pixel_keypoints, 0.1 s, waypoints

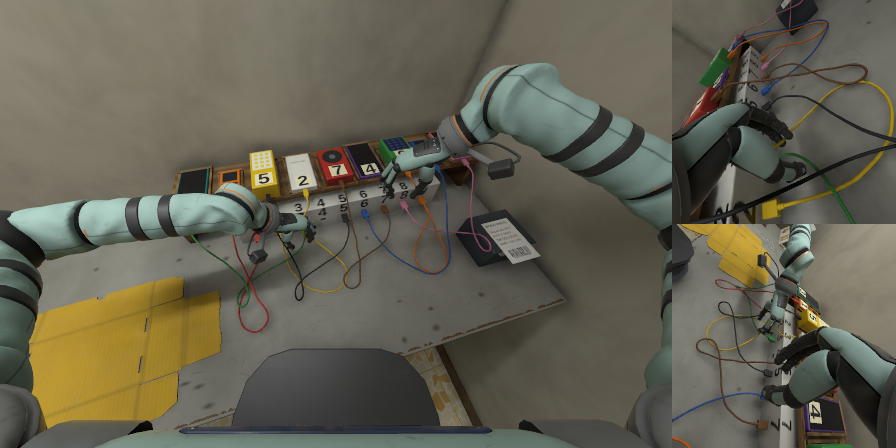R 129 -61 436, 0 59 81, -99 -14 10, 28, tips 13 19 104, 20 59 105, 5 60 105. L -88 44 552, 0 58 81, -84 44 -32, 31, tips 12 -18 105, 20 -62 105, 5 -62 106. Base. Head 0 48. Camera 535, 0 -59 -81

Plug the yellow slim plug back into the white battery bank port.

R584370500577454502555451499t501500500i500500500m501499500 L455473477455527483470515479t500501500i500501500m500502499 B500500500 E500498
